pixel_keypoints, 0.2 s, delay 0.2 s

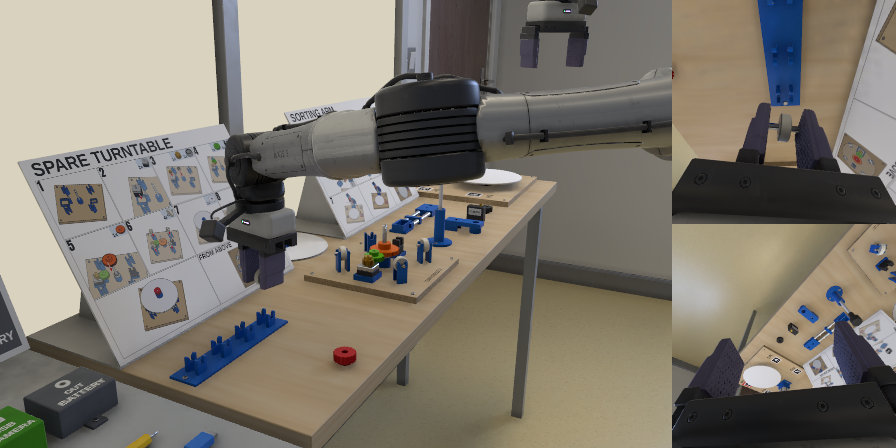R 404 -305 1159, 1 96 29, -93 11 -34, 94. L -107 75 910, 0 96 28, -74 -19 65, 29. Base. Camera 1217, -1 -96 -29

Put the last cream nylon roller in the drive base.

R720155500 L460437588456542582469551590 B500500500
